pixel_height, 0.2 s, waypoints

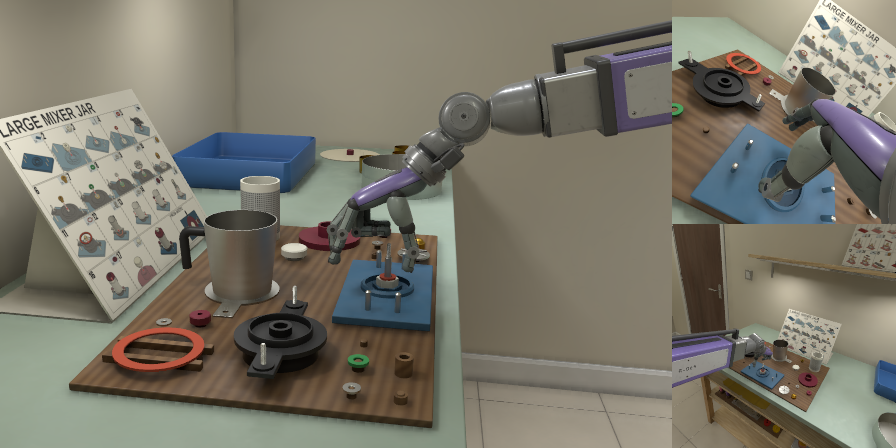R 56 325 886, -5 98 -18, -99 -3 14, 88, tips 15 -4 122, 24 99 120, 6 98 123, -9 32 78, -18 32 70. Base. Camera 406, 1 30 95, 100 -2 0

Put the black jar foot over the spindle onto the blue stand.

R362258087502498500482t500511500i500492502m500489500r500500499l501500501 B500500500
